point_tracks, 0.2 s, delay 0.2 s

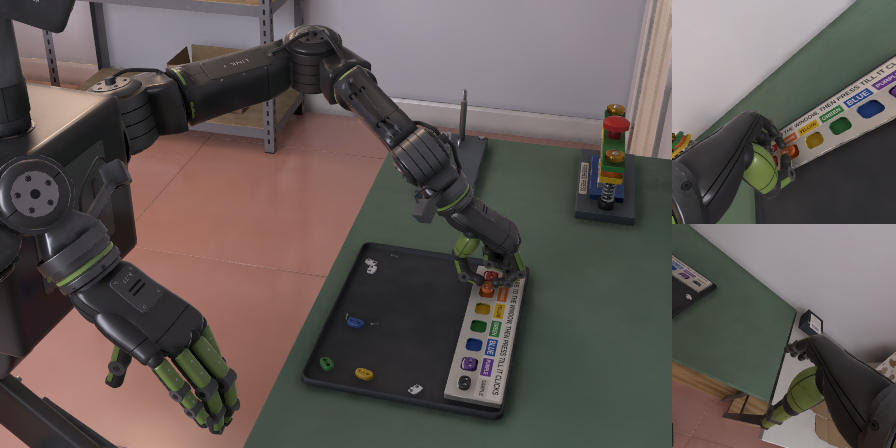R -154 154 861, 0 86 51, 94 17 -28, 96, tips 15 -12 123, 21 106 124, 4 106 125, -13 107 122, -28 104 102. L 222 91 1345, 3 86 52, -98 -8 20, 3, tips 18 -33 106, 19 -58 108, 6 -44 64, -10 -43 57, -21 -42 52. Base. Camera 789, 0 -86 -52
0: (156.9, 282.5, 0.799)
1: (115.0, 375.5, 0.877)
2: (226.5, 403.0, 0.845)
3: (0.015, -0.012, 0.123)
4: (0.021, 0.106, 0.124)
5: (0.004, 0.106, 0.125)
6: (-0.013, 0.107, 0.122)
7: (-0.028, 0.104, 0.102)
10: (492.4, 214.7, 1.283)
11: (479.8, 285.0, 1.348)
12: (495.7, 286.6, 1.343)
13: (0.018, -0.033, 0.106)
14: (0.019, -0.058, 0.108)
15: (0.006, -0.044, 0.064)
16: (-0.010, -0.043, 0.057)
17: (-0.021, -0.042, 0.052)
base: (0.000, 0.000, 0.000)

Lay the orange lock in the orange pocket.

0: (156.7, 282.6, 0.799)
1: (115.0, 375.6, 0.877)
2: (226.4, 403.0, 0.845)
10: (491.6, 218.7, 1.287)
11: (480.3, 288.7, 1.351)
12: (494.1, 290.1, 1.347)
13: (0.018, -0.037, 0.104)
14: (0.019, -0.054, 0.106)
17: (-0.022, -0.042, 0.052)
